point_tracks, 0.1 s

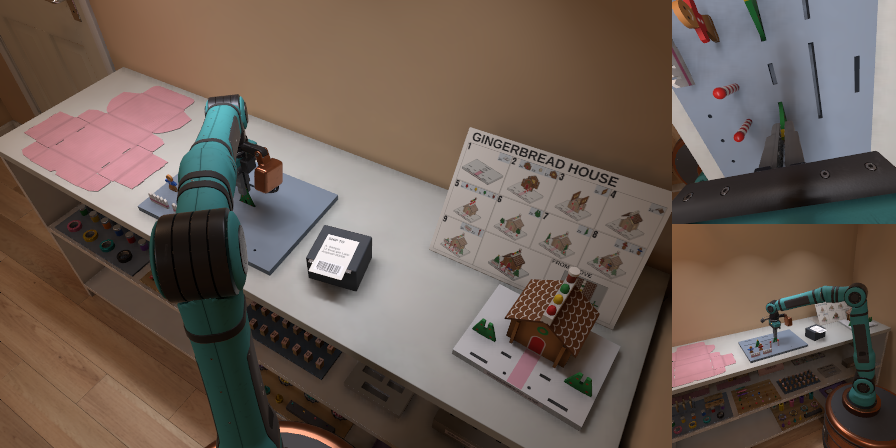R -235 -91 1342, 5 70 72, 54 -62 57, 5. Camera 959, -5 -69 -72
0: (234.4, 150.1, 1.256)
1: (240.0, 190.3, 1.335)
2: (246.2, 184.6, 1.349)

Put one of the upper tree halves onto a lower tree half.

0: (232.4, 137.8, 1.226)
1: (238.8, 179.0, 1.307)
2: (244.0, 174.4, 1.318)
